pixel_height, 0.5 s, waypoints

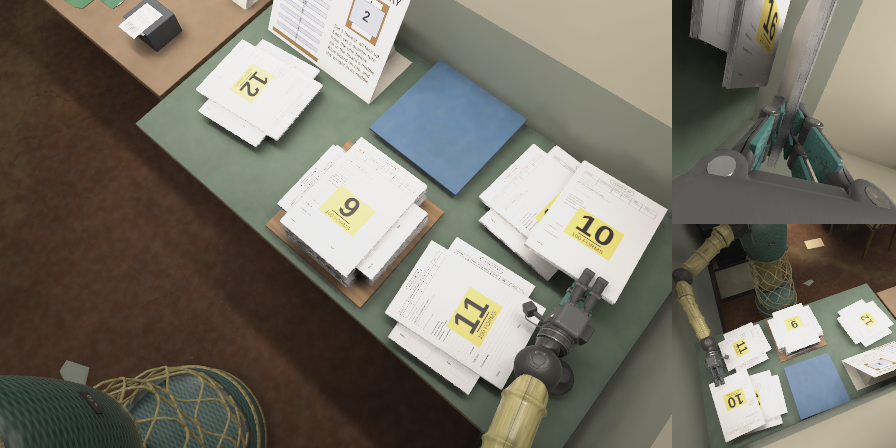R 471 1020 237, 63 15 76, 9 -99 12, 11. Base. Camera 1160, -6 93 35, 100 7 0

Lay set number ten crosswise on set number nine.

R589280149504500499489 B500500500
